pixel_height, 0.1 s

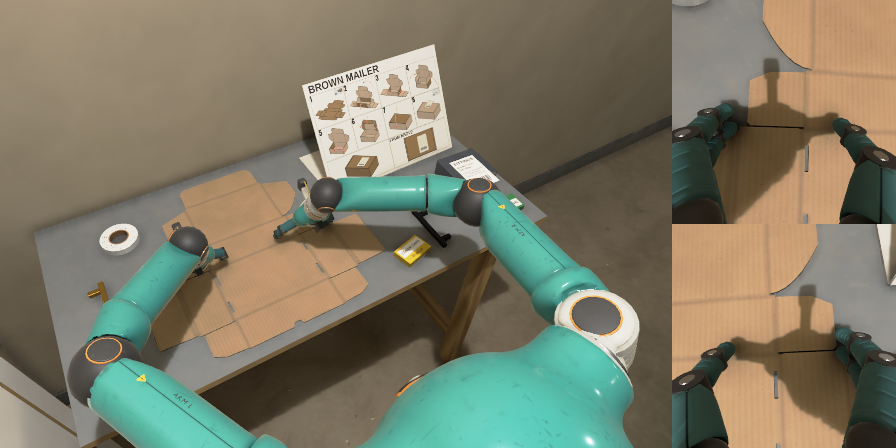R -78 906 826, -29 86 41, 87 5 49, 112, tips 0 -64 145, 12 63 146, -12 67 146. L -311 904 692, -19 88 45, 87 -6 49, 109, tips 0 64 145, 12 -63 147, -12 -62 147. Base. Camera 930, 1 74 68, 100 -1 0

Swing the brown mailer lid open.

R301237019492500499485t500500500i500500500m500491502 L197282017494500494501t500500500i500500500m500499500 B500500500
